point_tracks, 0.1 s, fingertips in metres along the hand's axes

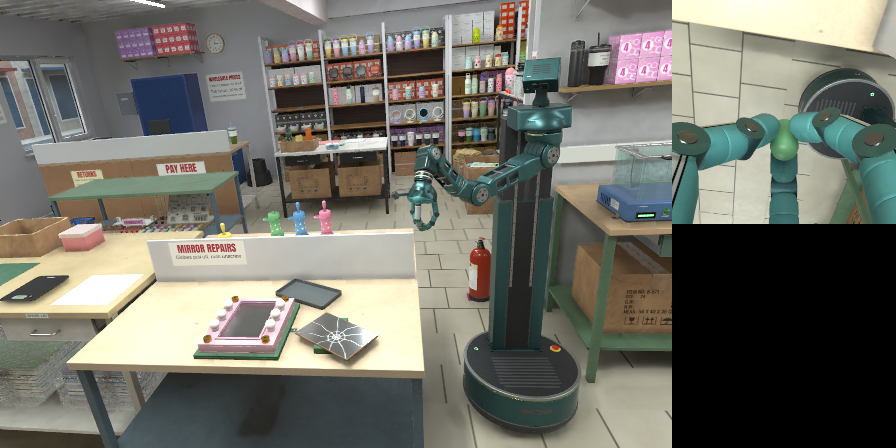R 299 8 1454, 9 93 34, 49 -34 80, 9, tips 0 -12 151, 11 6 151, -12 7 151. Base. Camera 827, -9 -93 -35
0: (421.1, 191.8, 1.413)
1: (420.2, 226.7, 1.442)
2: (423.0, 223.8, 1.466)
3 thumb: (0.000, -0.012, 0.151)
4 index: (0.011, 0.006, 0.151)
5 middle: (-0.012, 0.007, 0.151)
base: (0.000, 0.000, 0.000)

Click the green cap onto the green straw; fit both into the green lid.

0: (421.3, 191.4, 1.414)
1: (419.0, 227.8, 1.431)
2: (424.5, 222.0, 1.478)
3 thumb: (-0.002, 0.018, 0.130)
4 index: (-0.029, -0.011, 0.117)
5 middle: (0.030, -0.018, 0.104)
base: (-0.027, 0.000, 0.039)
